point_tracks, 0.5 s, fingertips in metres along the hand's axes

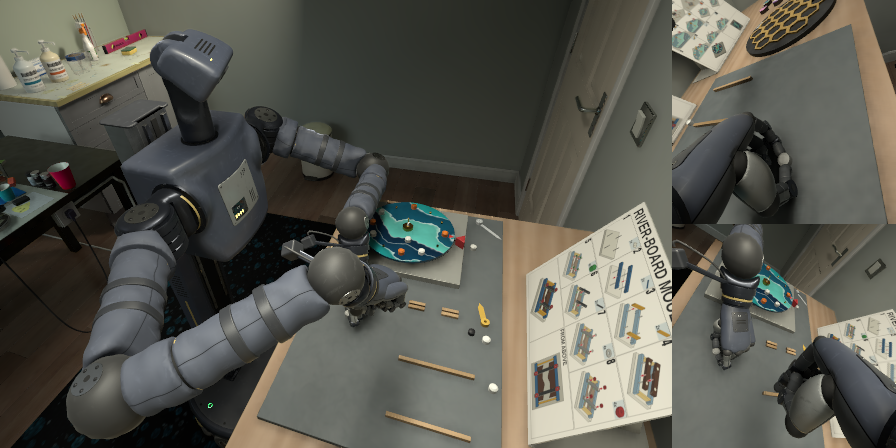R 63 155 679, 5 77 64, 62 -52 58, 0, tips 21 44 80, 17 48 124, 6 44 75, -10 40 66, -23 39 60. L 33 215 888, -5 78 62, -20 -62 76, 4, tips 18 -33 106, 18 -59 107, 6 -45 63, -10 -41 57, -22 -41 51. Base. Camera 742, -5 -77 -64
0: (371.4, 262.9, 0.602)
1: (367.2, 313.9, 0.673)
2: (373.6, 306.6, 0.685)
3 thumb: (0.021, 0.044, 0.080)
4 index: (0.017, 0.048, 0.124)
5 middle: (0.006, 0.044, 0.075)
6 ring: (-0.010, 0.040, 0.066)
7 little: (-0.023, 0.039, 0.060)
10: (353.3, 280.2, 0.813)
11: (348.1, 311.6, 0.897)
12: (350.4, 319.8, 0.879)
13 thumb: (0.018, -0.033, 0.106)
14 index: (0.018, -0.059, 0.107)
15 middle: (0.006, -0.045, 0.063)
16 ring: (-0.010, -0.041, 0.057)
17 little: (-0.022, -0.041, 0.051)
base: (0.000, 0.000, 0.000)

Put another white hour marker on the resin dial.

0: (371.4, 262.8, 0.602)
1: (367.3, 313.8, 0.673)
2: (373.7, 306.5, 0.685)
4 index: (0.017, 0.047, 0.124)
7 little: (-0.022, 0.039, 0.060)
10: (356.2, 266.4, 0.808)
11: (350.7, 299.7, 0.891)
12: (352.9, 306.9, 0.874)
13 thumb: (0.018, -0.034, 0.105)
14 index: (0.018, -0.056, 0.107)
15 middle: (0.006, -0.045, 0.065)
16 ring: (-0.010, -0.042, 0.058)
17 little: (-0.021, -0.041, 0.053)
